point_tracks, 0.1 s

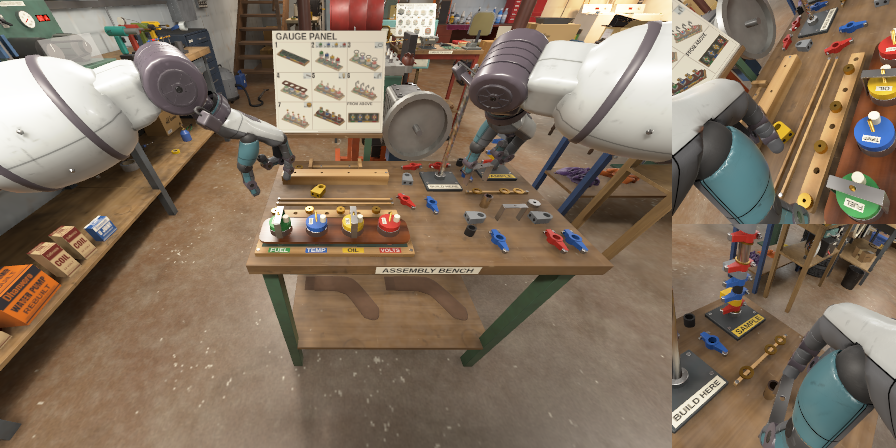R 353 -142 585, -4 57 82, 96 -21 20, 35, tips 22 19 153, 21 95 155, 9 55 79. L -149 -101 568, 0 73 68, -71 48 -51, 43, tips 21 -14 153, 21 -101 155, 9 -54 93. Base. Head 0 43. Camera 446, 0 -73 -68
0: (515.0, 117.1, 0.487)
1: (472.8, 165.5, 0.580)
2: (492.3, 161.6, 0.591)
3: (0.022, 0.019, 0.153)
4: (0.021, 0.095, 0.155)
5: (0.009, 0.055, 0.079)
10: (259.5, 127.7, 0.486)
11: (258.7, 184.8, 0.551)
12: (281.6, 174.1, 0.584)
13: (0.021, -0.014, 0.153)
14: (0.021, -0.101, 0.155)
15: (0.009, -0.054, 0.093)
base: (0.000, 0.000, 0.000)
head: (0.001, 0.750)

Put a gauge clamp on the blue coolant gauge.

0: (493.2, 118.8, 0.478)
1: (456.2, 168.2, 0.569)
2: (468.6, 163.9, 0.581)
3: (0.022, 0.035, 0.151)
4: (0.023, 0.080, 0.153)
10: (259.2, 126.7, 0.484)
11: (258.6, 184.0, 0.550)
12: (281.5, 173.3, 0.582)
